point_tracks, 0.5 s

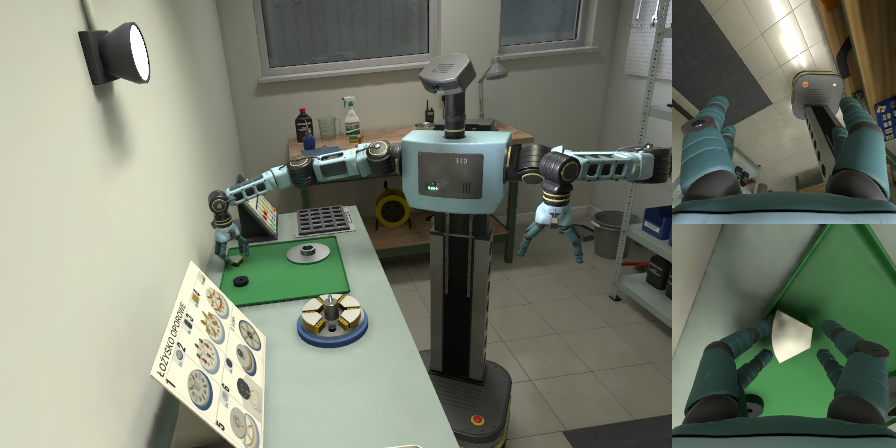R -372 120 1697, 13 89 45, 71 -40 58, 51, tips 18 -21 131, 19 47 131, -19 47 131, -19 -21 131. L 541 70 1184, 8 91 40, -91 -10 41, 112, tips 19 66 131, 19 -66 131, -19 -66 131, -19 66 131. Base. Camera 783, -8 -92 -40
0: (224.3, 227.0, 1.644)
1: (223.7, 260.6, 1.677)
2: (240.3, 252.0, 1.718)
3: (0.018, -0.021, 0.131)
4: (0.019, 0.047, 0.131)
5: (-0.019, 0.047, 0.131)
6: (-0.019, -0.021, 0.131)
10: (554.2, 206.6, 1.136)
11: (521.4, 247.6, 1.211)
12: (578.6, 254.0, 1.156)
13: (0.019, 0.066, 0.131)
14: (0.019, -0.066, 0.131)
15: (-0.019, -0.066, 0.131)
16: (-0.019, 0.066, 0.131)
base: (0.000, 0.000, 0.000)

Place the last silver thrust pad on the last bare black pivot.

0: (229.1, 225.1, 1.656)
1: (228.5, 258.5, 1.689)
2: (244.9, 250.0, 1.730)
6: (-0.019, -0.020, 0.131)
10: (554.3, 206.5, 1.136)
11: (521.4, 247.5, 1.211)
12: (578.5, 253.9, 1.157)
